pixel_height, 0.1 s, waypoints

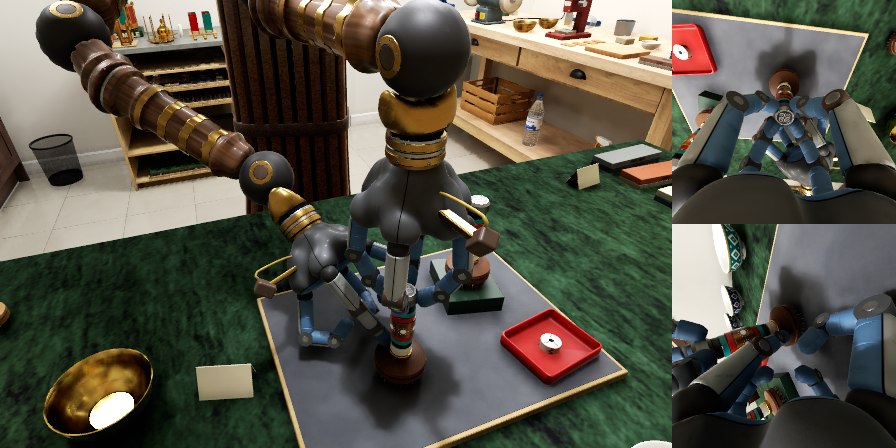R 50 465 421, 58 61 -55, 13 59 80, 15, tips 0 -1 179, 35 0 132, 0 34 132, -34 0 132. L 74 365 399, 0 100 0, -33 0 -94, 26, tips 0 25 177, 23 0 176, -1 -21 175, -22 -1 176. Base. Camera 527, -2 55 83, 100 3 0

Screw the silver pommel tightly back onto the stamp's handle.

R380337054501501501498t500503499i500500500m500500500r500500500 L404291160500586500485t500480488i472502483m501525484r528501483 B500499500
